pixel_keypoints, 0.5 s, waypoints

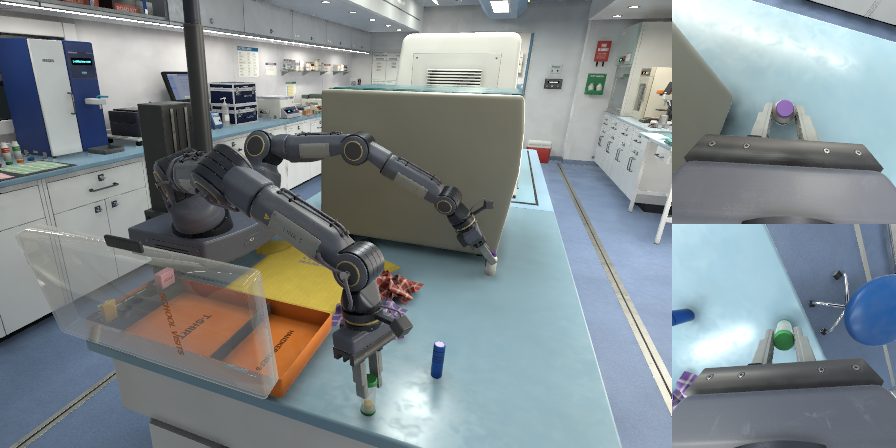R 58 283 740, 10 96 24, -70 24 -67, 27. L 467 102 1269, 62 77 16, -17 34 -93, 31. Base. Camera 579, 2 -94 -34

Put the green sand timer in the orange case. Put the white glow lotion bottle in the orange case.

R526645502539729499524746504 L630503500654553503651544497 B500500500
